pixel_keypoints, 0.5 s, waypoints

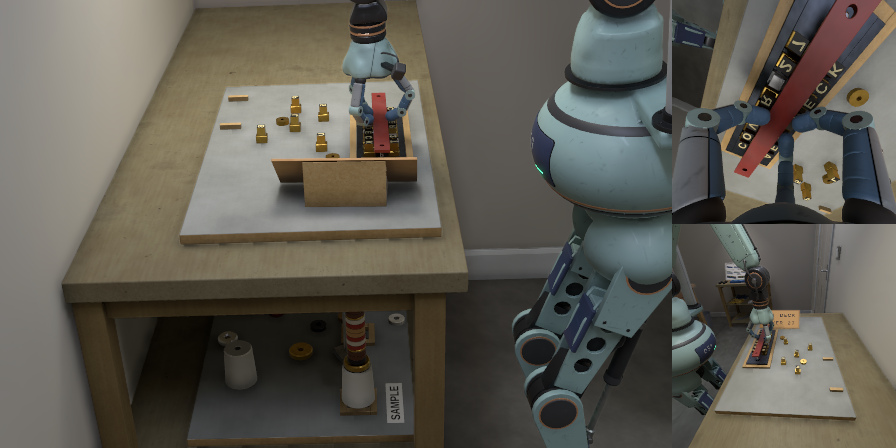R 68 -178 1670, 10 87 48, -100 8 6, 24, tips 0 -25 133, 13 11 130, -14 11 130. Base. Camera 722, -4 -87 -49

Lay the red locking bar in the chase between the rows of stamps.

R533250501547347501530349501t500508495i498496498m502496498 B500500500
